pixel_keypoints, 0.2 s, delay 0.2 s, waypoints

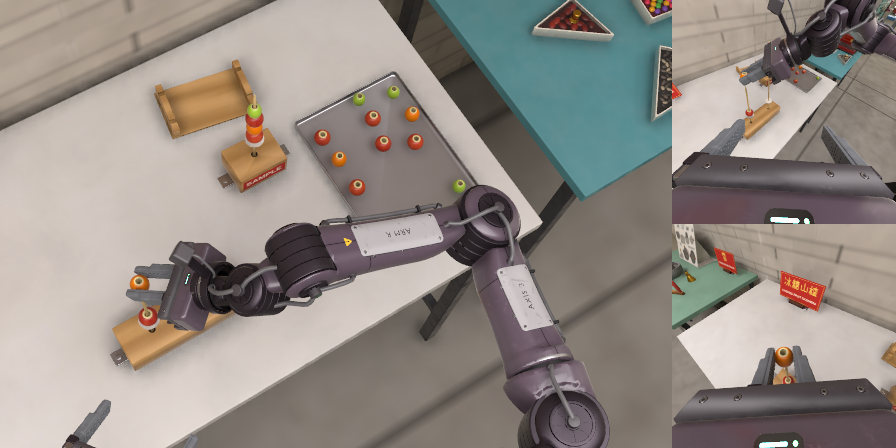R -273 83 1342, -83 0 55, 25 -89 38, 24. L -239 257 1206, 30 -49 82, 93 34 -13, 110. Base. Camera 2405, 9 -37 -92

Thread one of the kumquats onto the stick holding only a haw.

R371599515302613514312575513 L264884500358832500265774500 B501500500
